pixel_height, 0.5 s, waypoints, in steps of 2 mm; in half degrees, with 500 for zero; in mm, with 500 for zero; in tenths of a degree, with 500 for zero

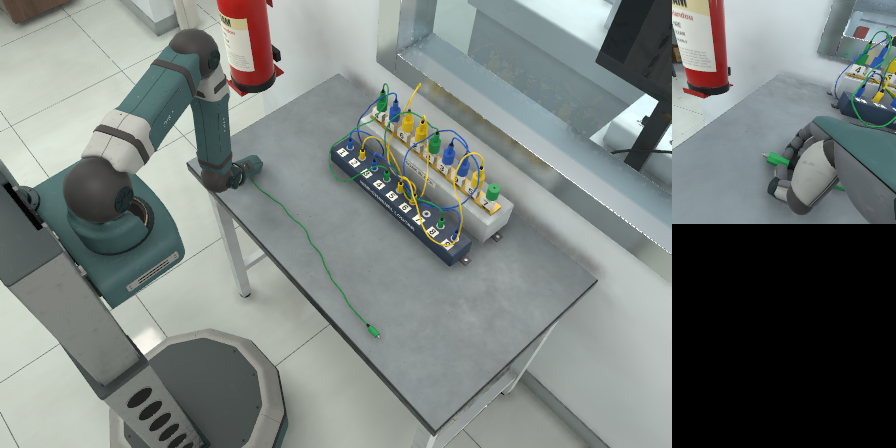R -274 1330 1088, -27 88 39, 82 0 57, 1, tips 19 34 105, 19 58 106, 6 44 71. Base. Camera 2125, -1 82 57, 100 1 0

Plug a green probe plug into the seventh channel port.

R244172399500500500499t499501499i500498499m500500495 B500500500
